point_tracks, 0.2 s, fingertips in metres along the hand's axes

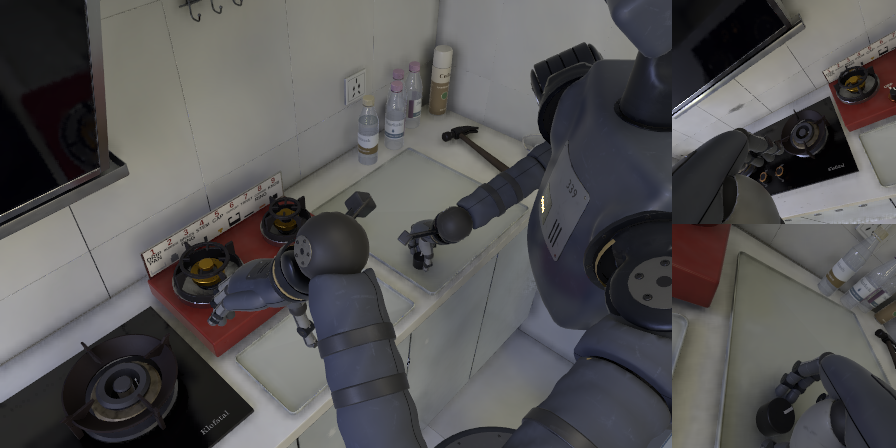R 205 81 1381, 3 74 67, -29 -64 71, 45, tips 15 17 125, 24 77 125, 7 77 125, -10 40 66, -21 39 59. L -84 127 741, 2 74 67, 88 31 -37, 96, tips 15 12 123, 21 -106 124, 4 -106 125, -13 -107 122, -28 -104 102. Base. Camera 1026, -3 -74 -67
0: (423.9, 219.5, 1.301)
1: (425.6, 265.8, 1.358)
2: (415.0, 247.5, 1.405)
3 thumb: (0.015, 0.017, 0.125)
4 index: (0.024, 0.077, 0.125)
5 middle: (0.007, 0.077, 0.125)
6 ring: (-0.010, 0.040, 0.066)
7 little: (-0.021, 0.039, 0.059)
10: (259.9, 256.0, 0.660)
11: (308.9, 338.0, 0.720)
12: (233.9, 304.6, 0.763)
13 thumb: (0.015, 0.012, 0.123)
14 index: (0.021, -0.106, 0.124)
15 middle: (0.004, -0.106, 0.125)
16 ring: (-0.013, -0.107, 0.122)
17 little: (-0.028, -0.104, 0.102)
base: (0.000, 0.000, 0.000)

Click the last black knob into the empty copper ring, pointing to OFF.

0: (423.9, 219.4, 1.301)
1: (424.7, 264.2, 1.362)
2: (415.9, 248.9, 1.401)
3 thumb: (0.015, 0.023, 0.125)
4 index: (0.024, 0.072, 0.125)
5 middle: (0.007, 0.072, 0.125)
7 little: (-0.022, 0.039, 0.059)
10: (259.8, 256.0, 0.660)
11: (308.8, 338.0, 0.720)
12: (233.8, 304.7, 0.763)
